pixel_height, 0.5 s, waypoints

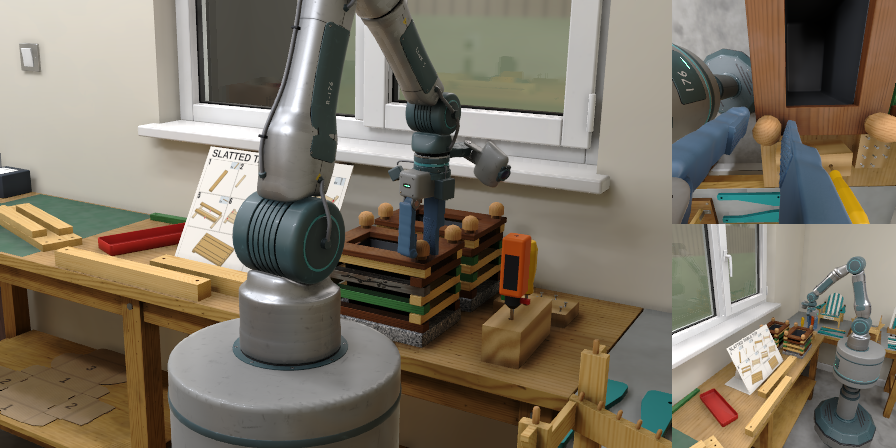R 171 461 1514, 0 100 0, 77 0 64, 44. Base. Camera 647, 0 27 96, 100 0 0

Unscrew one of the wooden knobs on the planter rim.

R428249187499607500500
